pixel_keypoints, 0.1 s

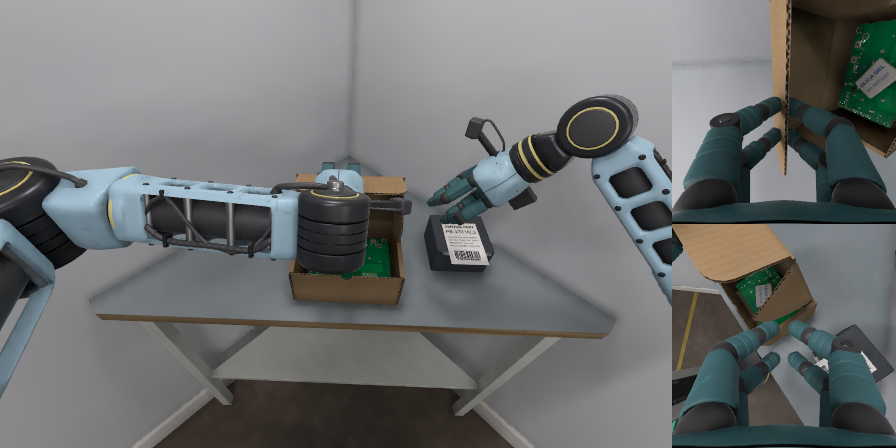R 182 -30 528, -53 37 76, 60 -48 65, 8, tips 19 -12 131, 19 12 131, -19 12 131, -19 -12 131. L 8 -55 505, 5 -27 96, -3 96 27, 0, tips 19 6 130, 19 -9 131, -19 -9 131, -19 6 130. Base. Head 3 47. Camera 600, 0 -68 -73

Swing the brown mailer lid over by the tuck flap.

R648369537585449501590439513t500499500i500500500m500500500r500500500 L499524493503490491503472488t500493497i500513494m500513494r500488494 B500500500
